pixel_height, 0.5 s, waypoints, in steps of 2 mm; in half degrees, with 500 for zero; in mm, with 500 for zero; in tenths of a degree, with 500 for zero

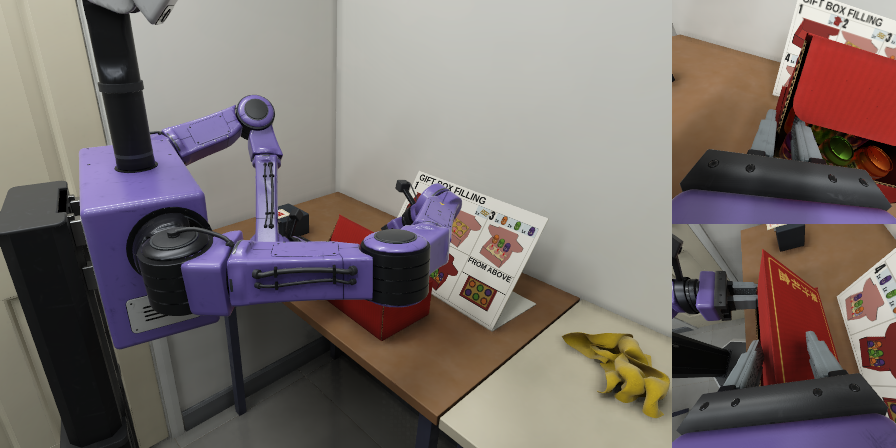R 117 511 957, -45 70 55, 78 0 62, 60. L -9 582 1050, 69 34 64, 69 -5 -72, 24. Base. Camera 1565, 0 43 90, 100 -1 0

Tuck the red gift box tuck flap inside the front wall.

R380247522506500492499 L303249497500500500500 B500500500
